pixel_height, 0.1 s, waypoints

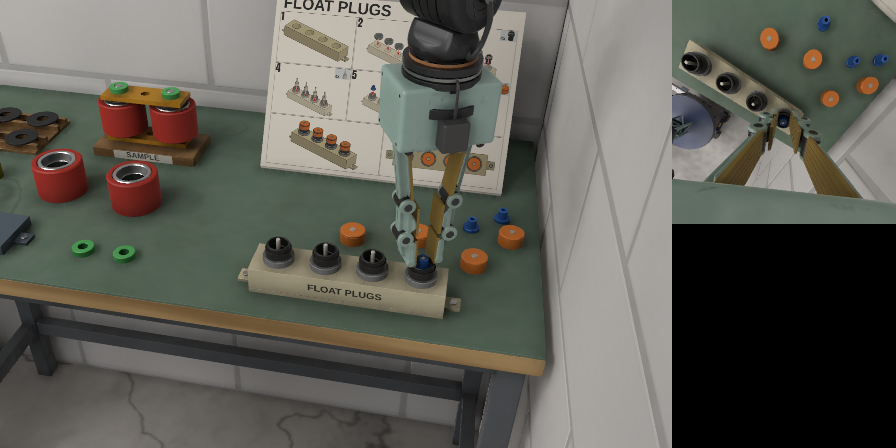R 124 568 752, 0 100 -1, 97 0 25, 24. Base. Camera 661, 1 58 81, 100 -2 0

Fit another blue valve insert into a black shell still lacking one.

R425235103501500500500 B500500500
